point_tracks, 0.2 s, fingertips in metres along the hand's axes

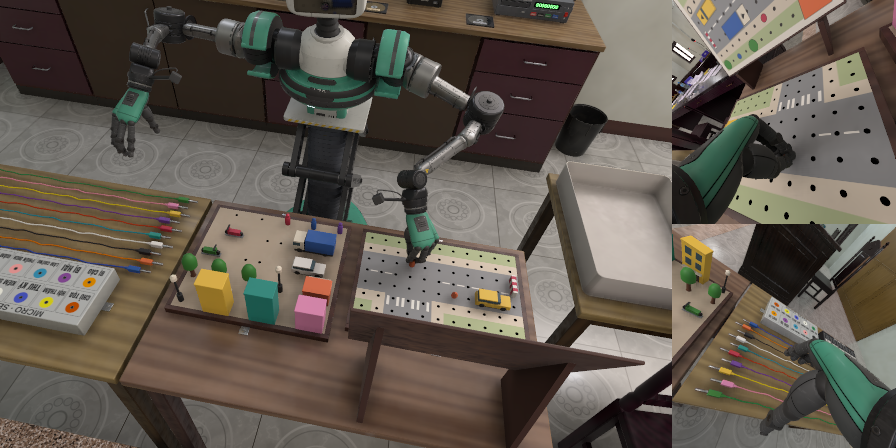R -532 -229 1220, -6 69 72, -37 66 -66, 96, tips 15 -12 123, 21 106 124, 4 106 125, -13 107 122, -28 104 102. L 207 94 1218, -6 69 72, -34 -69 64, 0, tips 15 -44 124, 24 -47 125, 5 -47 122, -10 -41 60, -22 -40 54. Base. Camera 1790, 5 -68 -73
0: (129.8, 101.2, 1.134)
1: (155.4, 128.9, 1.258)
2: (127.6, 151.4, 1.182)
3 thumb: (0.015, -0.012, 0.123)
4 index: (0.021, 0.106, 0.124)
5 middle: (0.004, 0.106, 0.125)
6 ring: (-0.013, 0.107, 0.122)
7 little: (-0.028, 0.104, 0.102)
10: (418.7, 227.4, 1.132)
11: (408.7, 254.6, 1.224)
12: (412.0, 260.0, 1.211)
13 thumb: (0.015, -0.044, 0.124)
14 index: (0.024, -0.047, 0.125)
15 middle: (0.005, -0.047, 0.122)
16 ring: (-0.010, -0.041, 0.060)
17 little: (-0.022, -0.040, 0.054)
base: (0.000, 0.000, 0.000)

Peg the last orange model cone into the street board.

0: (129.9, 102.2, 1.131)
1: (155.5, 129.8, 1.256)
2: (127.7, 152.4, 1.180)
10: (419.7, 230.0, 1.132)
11: (409.8, 256.5, 1.226)
12: (413.1, 262.0, 1.213)
13 thumb: (0.017, -0.054, 0.120)
14 index: (0.022, -0.045, 0.124)
15 middle: (0.005, -0.047, 0.123)
16 ring: (-0.010, -0.042, 0.059)
17 little: (-0.021, -0.040, 0.054)
